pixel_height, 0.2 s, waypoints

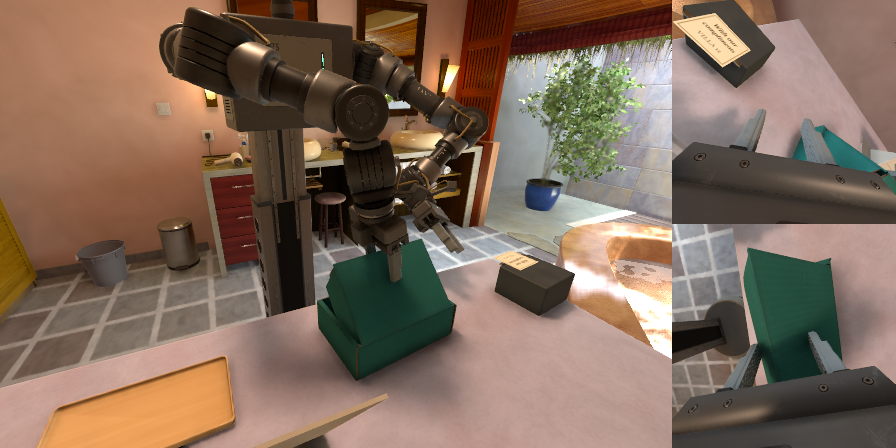R 87 300 508, 18 96 21, 50 10 -86, 66. L 281 334 640, 44 55 -71, -57 -44 -69, 50. Base. Camera 455, 0 39 92, 100 1 0

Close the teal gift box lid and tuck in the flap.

R379269139488501493499 L461244121493488515500
